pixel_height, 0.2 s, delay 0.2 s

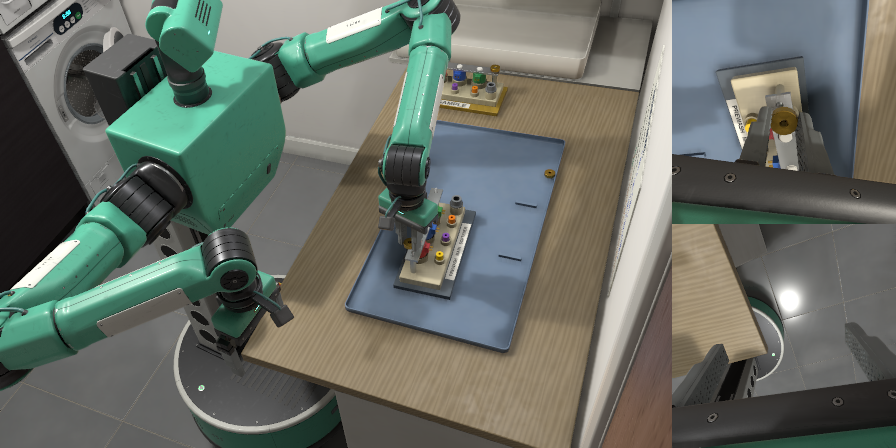R -237 916 623, 0 100 0, -50 0 -87, 110. L 32 1026 917, 0 100 1, -77 -1 63, 23. Base. Camera 1161, -8 72 69, 99 12 0

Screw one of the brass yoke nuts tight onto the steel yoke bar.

R257339246500500500500 L411242130500498500477 B500500500
